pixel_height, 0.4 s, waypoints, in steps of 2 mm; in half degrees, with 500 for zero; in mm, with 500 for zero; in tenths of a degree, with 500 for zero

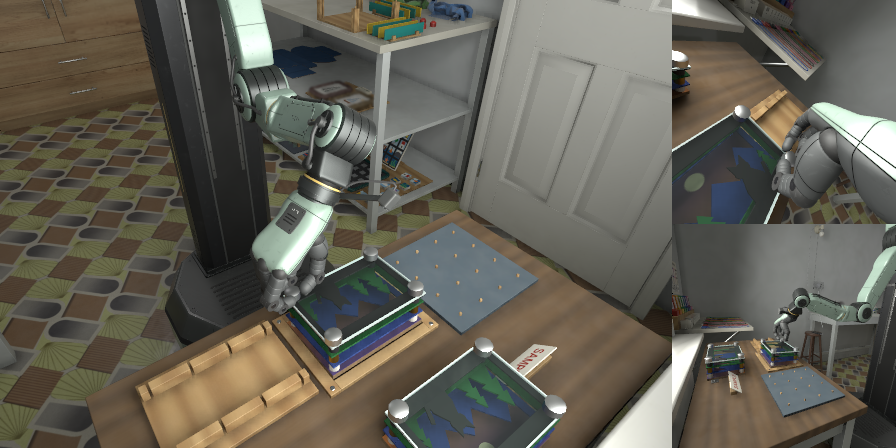R -58 515 475, 0 100 0, -71 0 -71, 5, tips 21 38 128, 25 72 130, 8 53 84, -13 50 75. Base. Camera 1304, 0 61 79, 100 -1 0

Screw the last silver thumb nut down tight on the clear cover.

R293297394500501500508t499496500i501508500m500500500r500500500 B500500500
